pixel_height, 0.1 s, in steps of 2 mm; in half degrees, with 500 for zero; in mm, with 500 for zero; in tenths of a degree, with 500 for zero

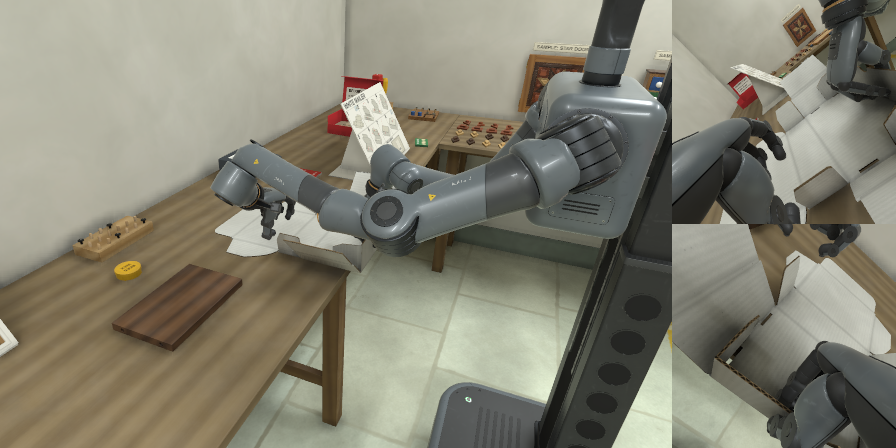R 92 583 984, 31 94 -13, -87 33 37, 0, tips 17 28 122, 23 42 122, 6 43 123, -13 48 121. L -130 524 962, 9 97 22, -36 24 -90, 31, tips 17 -14 109, 27 -79 110, 6 -44 75, -13 -40 67. Base. Camera 1395, 1 47 88, 100 -2 0

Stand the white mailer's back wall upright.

R367243406500500499500t503527489i499483490m500491495r500500500 L277227433500501500501t500500500i500500500m500500500r500500500
